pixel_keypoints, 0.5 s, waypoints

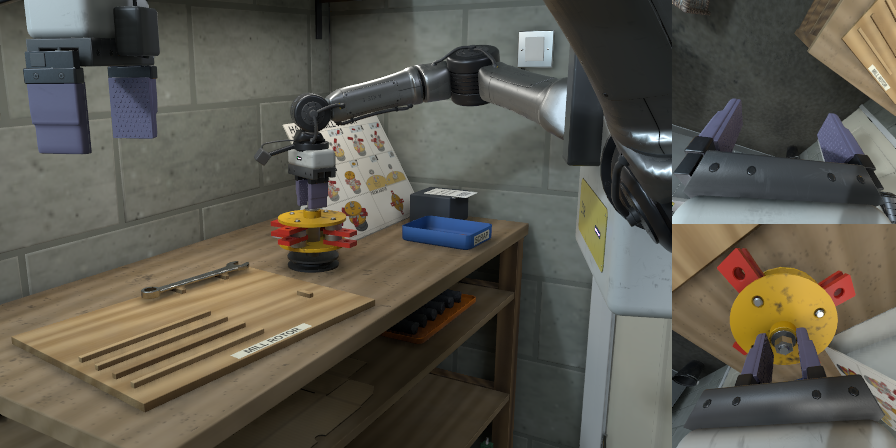R -48 -47 1363, 1 97 23, -56 -19 81, 31. L -187 -75 550, 1 97 23, 21 -23 95, 94. Base. Camera 404, -1 -97 -23

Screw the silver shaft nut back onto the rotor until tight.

R474372500486464510464462490 L253132500302349500225371500 B500499500
